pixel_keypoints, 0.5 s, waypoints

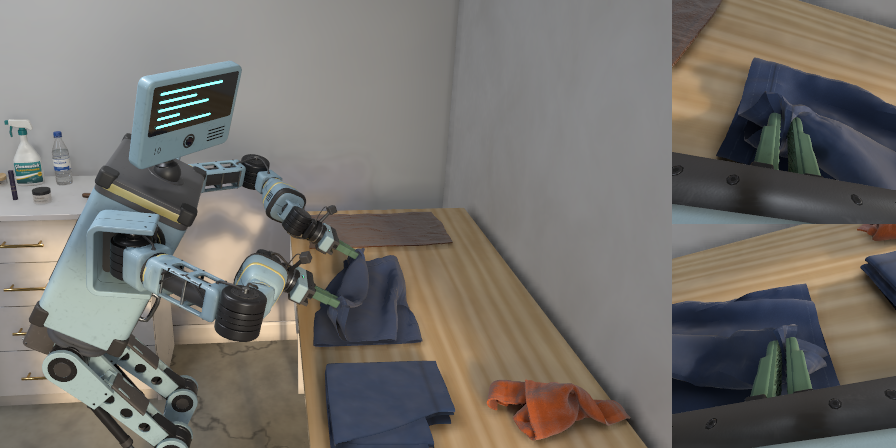R -5 201 1738, 86 44 26, 10 37 -92, 7. L 54 91 2076, 83 48 29, 11 38 -92, 10. Base. Camera 1772, 1 -92 -38

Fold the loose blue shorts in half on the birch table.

R470553488511577485512582490 L490499495523529497522525493 B501500500
